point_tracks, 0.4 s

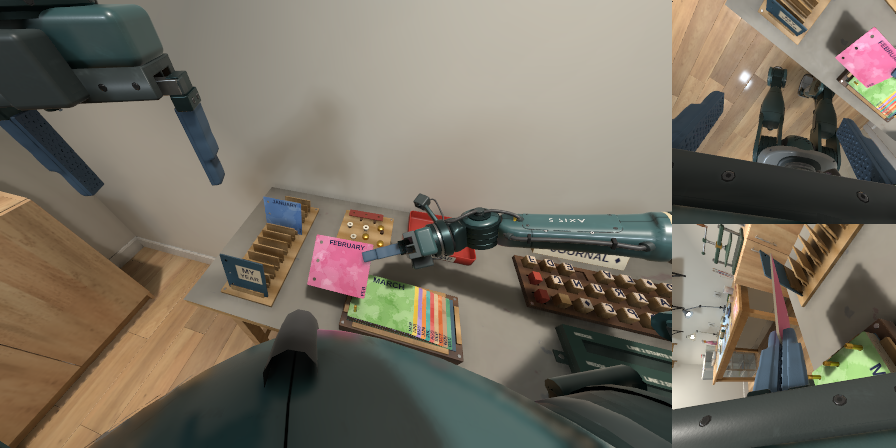R 67 65 455, -94 27 22, 26 12 96, 1. L -184 -49 223, 0 69 73, 99 -10 10, 110. Base. Head -8 47. Camera 528, 0 -69 -73
0: (428.7, 240.0, 0.429)
1: (367.4, 255.1, 0.445)
2: (368.6, 255.0, 0.465)
10: (31.9, 7.6, 0.136)
11: (218.0, 169.0, 0.230)
12: (78.6, 179.9, 0.217)
base: (0.000, 0.000, 0.000)
head: (-0.140, 0.813)

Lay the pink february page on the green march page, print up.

0: (448.3, 248.0, 0.436)
1: (387.6, 262.2, 0.442)
2: (387.8, 264.8, 0.460)
10: (31.7, 7.4, 0.136)
11: (218.0, 169.0, 0.230)
12: (78.6, 179.8, 0.217)
